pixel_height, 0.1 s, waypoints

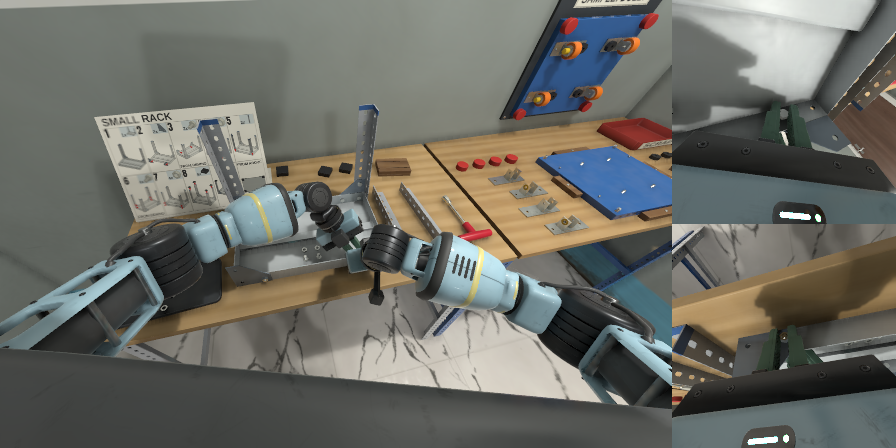R 71 551 347, -9 90 42, -98 1 -21, 12. L 62 554 378, 56 80 -21, 83 -54 17, 12. Base. Head 5 49. Camera 576, 0 75 66, 100 0 0

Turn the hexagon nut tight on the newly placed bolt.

R363263022488500557488 L359254022499501500491 B500500500 E504500
